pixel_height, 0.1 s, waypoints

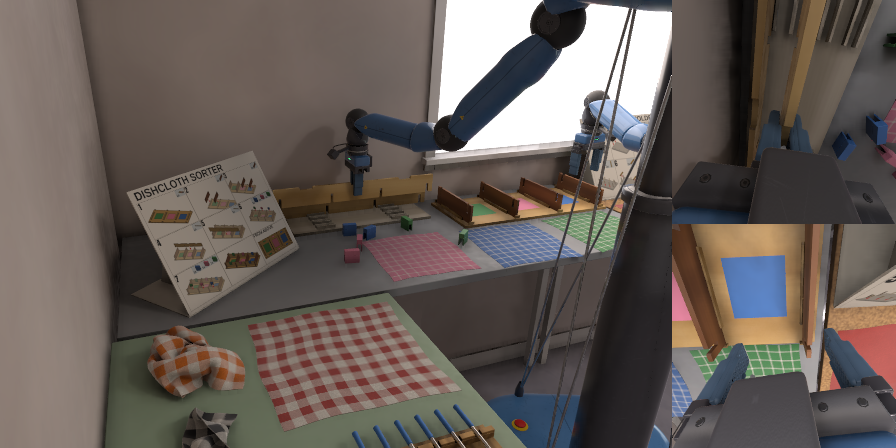R 842 498 1710, 0 100 0, 89 0 46, 93. L 67 537 1592, 0 100 1, 33 1 -94, 12. Base. Camera 629, 0 38 93, 100 0 0

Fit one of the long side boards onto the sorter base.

R583168132500501500500 L362182116499498500488 B500501500
